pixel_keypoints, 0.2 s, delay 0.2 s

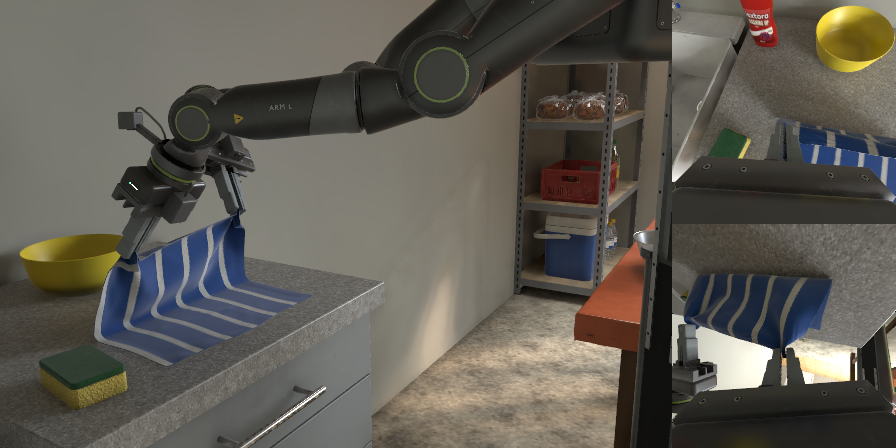R -163 -29 1038, 34 83 -44, 61 17 78, 7. L -276 31 855, -54 77 34, 42 -10 90, 2. Camera 351, -3 -97 -23

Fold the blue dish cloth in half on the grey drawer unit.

R387407483407496495416497491 L346457491309557495300560500
